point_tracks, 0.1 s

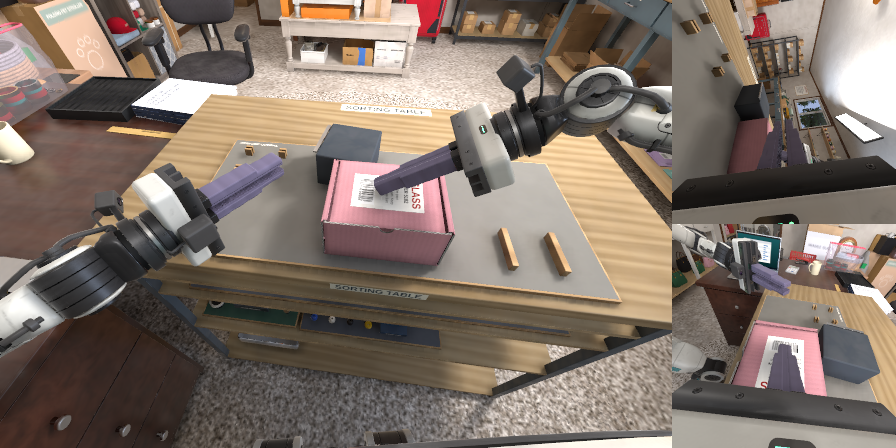R 76 -62 445, -82 29 50, 12 -76 64, 0. L -96 -86 421, 68 -57 47, 0 -64 -77, 8. Base. Head -3 50. Camera 414, 0 -64 -77
0: (461.8, 152.6, 0.385)
1: (382.9, 188.0, 0.439)
2: (383.0, 179.5, 0.452)
10: (198.7, 209.4, 0.364)
11: (269.4, 158.3, 0.410)
12: (272.8, 173.4, 0.432)
base: (0.000, 0.000, 0.000)
head: (-0.057, 0.877)

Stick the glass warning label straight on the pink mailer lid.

0: (441.5, 153.4, 0.390)
1: (366.3, 188.9, 0.445)
2: (366.9, 180.5, 0.457)
10: (199.1, 209.3, 0.365)
11: (269.7, 158.0, 0.410)
12: (273.1, 173.5, 0.433)
head: (-0.055, 0.877)
